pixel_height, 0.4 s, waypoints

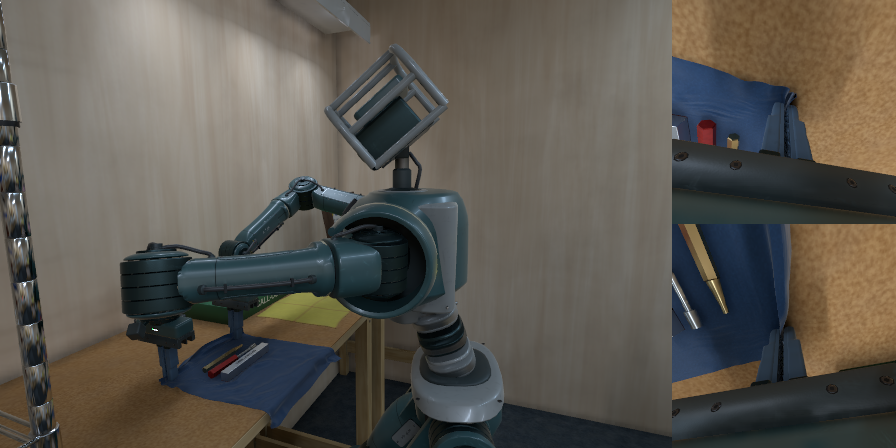R -263 421 979, -3 100 -4, -92 -1 40, 3. L -352 421 784, 2 100 4, -92 0 40, 3. Base. Camera 434, 0 14 99, 100 2 0

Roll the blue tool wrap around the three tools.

R237334010500500499502 L171374009500500500502 B500500500
